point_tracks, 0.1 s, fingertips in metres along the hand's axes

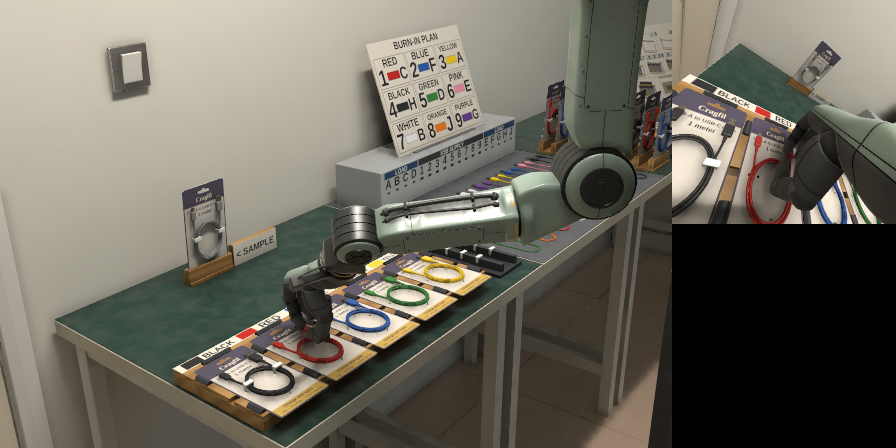R -47 186 1315, 1 91 42, -51 -35 78, 8, tips 22 37 129, 24 76 131, 8 52 90, -13 48 80. Base. Camera 679, -4 -93 -37
0: (305.2, 270.2, 1.266)
1: (311.3, 336.6, 1.304)
2: (303.2, 328.9, 1.326)
3 thumb: (0.022, 0.037, 0.129)
4 index: (0.024, 0.076, 0.131)
5 middle: (0.008, 0.052, 0.090)
6 ring: (-0.013, 0.048, 0.080)
base: (0.000, 0.000, 0.000)

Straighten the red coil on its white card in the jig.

0: (305.2, 274.6, 1.268)
1: (311.1, 340.8, 1.306)
2: (303.1, 333.1, 1.328)
4 index: (0.023, 0.075, 0.131)
5 middle: (0.007, 0.052, 0.090)
6 ring: (-0.013, 0.049, 0.080)
base: (0.000, 0.000, -0.001)
